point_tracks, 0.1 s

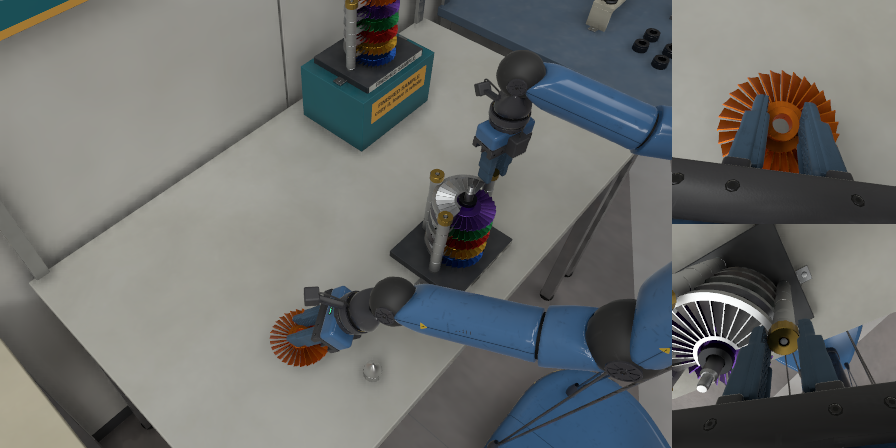R 298 -101 1114, 1 62 78, 85 -41 32, 27. L -64 187 1034, -68 31 66, 23 -77 60, 29. Base. Camera 1004, -1 -62 -78
0: (505.7, 122.0, 1.021)
1: (482.4, 174.7, 1.107)
2: (501.3, 165.2, 1.122)
10: (346.0, 314.9, 0.955)
11: (302.2, 317.4, 1.048)
12: (295.0, 341.5, 1.019)
base: (0.000, 0.000, 0.000)

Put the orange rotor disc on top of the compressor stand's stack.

0: (505.6, 122.1, 1.021)
1: (487.1, 171.3, 1.113)
2: (496.5, 168.7, 1.117)
10: (345.9, 314.9, 0.954)
11: (300.1, 324.3, 1.040)
12: (297.1, 334.3, 1.028)
